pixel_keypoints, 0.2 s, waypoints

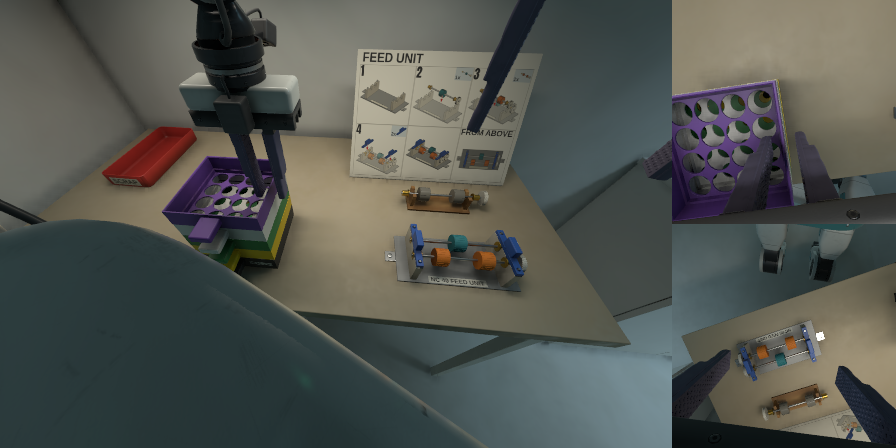R 202 -79 200, 0 64 77, -84 -41 34, 128. L -112 -61 386, 0 64 77, 100 7 -6, 28. Camera 408, 0 -64 -77

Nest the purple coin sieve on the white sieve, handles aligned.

R890087496 L410318446446433459418431460
